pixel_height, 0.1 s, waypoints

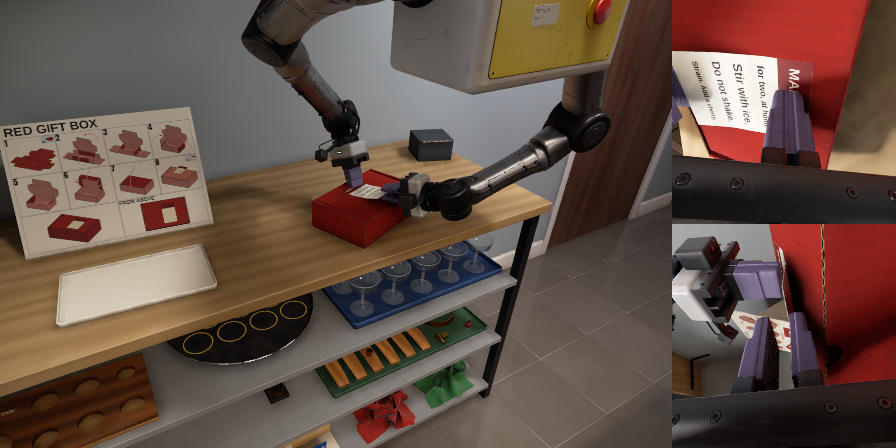R 141 524 1024, -77 21 61, 16 98 -13, 13. L 59 532 1093, 25 92 -31, -58 39 71, 0. Base. Camera 622, 1 52 86, 100 -2 0

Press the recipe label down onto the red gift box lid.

R409192115500500500500 L364183096501500500501 B500500500
